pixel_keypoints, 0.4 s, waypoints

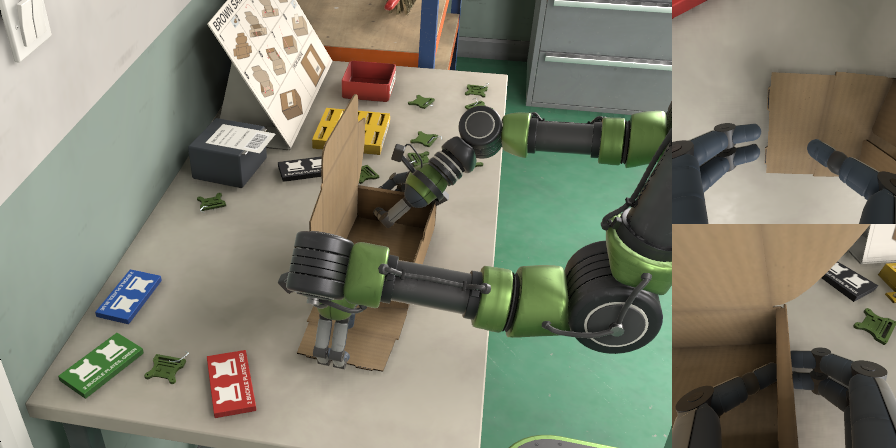R 72 -24 1450, -70 39 60, 27 -63 72, 5, tips 0 -12 129, 12 12 130, -12 10 130. L 10 173 1176, 4 75 66, 28 -64 71, 45, tips 0 31 130, 12 -30 132, -12 -31 132. Base. Camera 868, -1 -80 -60

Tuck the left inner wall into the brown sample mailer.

R590443502538487503540477500t500504497i500497498m500498498 L502595505511654506498707503t500501499i500499499m500499499
